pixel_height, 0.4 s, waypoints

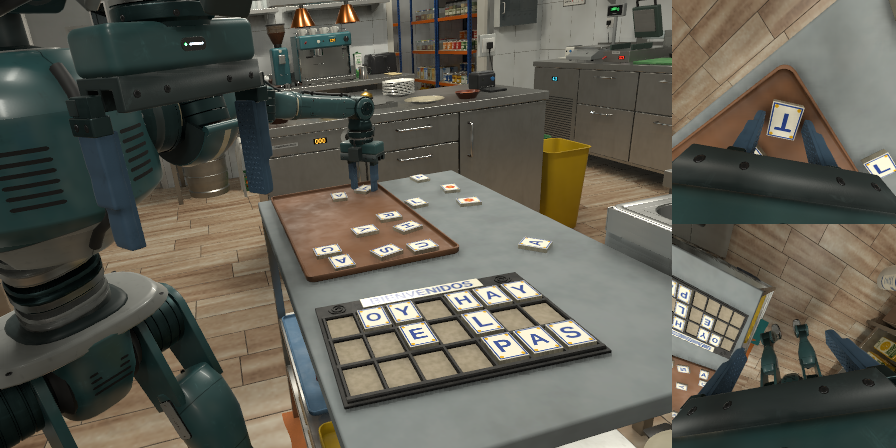R -108 102 338, 0 100 0, -59 0 -81, 110. L 41 384 1273, -1 100 0, 83 1 -56, 52. Base. Camera 404, -3 36 93, 100 9 0

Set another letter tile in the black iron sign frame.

R201200302 L363185020500501500460 B500500500
